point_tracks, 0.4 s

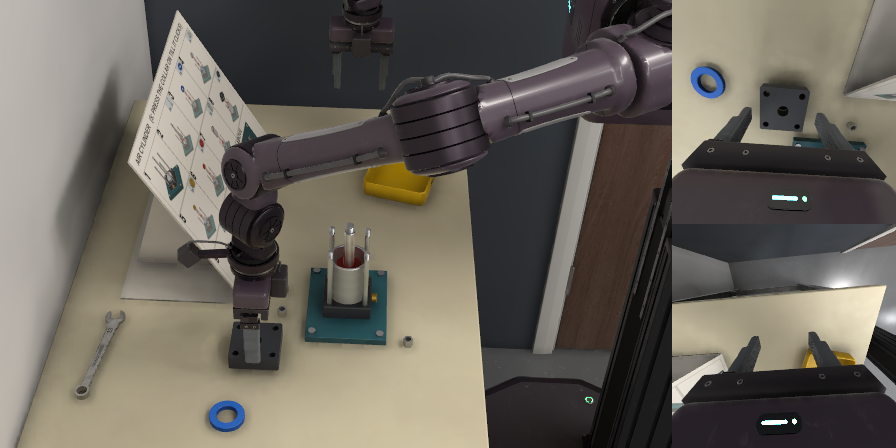R 43 -259 1922, -2 76 65, 100 4 -2, 69. L -113 148 1508, -2 76 65, 4 -65 76, 92. Base. Camera 1995, 2 -76 -65
0: (361.2, 21.4, 1.845)
1: (334.2, 79.0, 1.923)
2: (383.5, 80.9, 1.921)
10: (252.8, 265.4, 1.430)
11: (259.1, 299.5, 1.551)
12: (251.3, 356.4, 1.466)
base: (0.000, 0.000, 0.000)

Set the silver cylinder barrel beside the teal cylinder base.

0: (361.6, 21.3, 1.844)
1: (334.6, 78.9, 1.923)
2: (383.9, 80.8, 1.921)
10: (280.8, 204.2, 1.397)
11: (285.0, 246.5, 1.514)
12: (279.3, 296.5, 1.436)
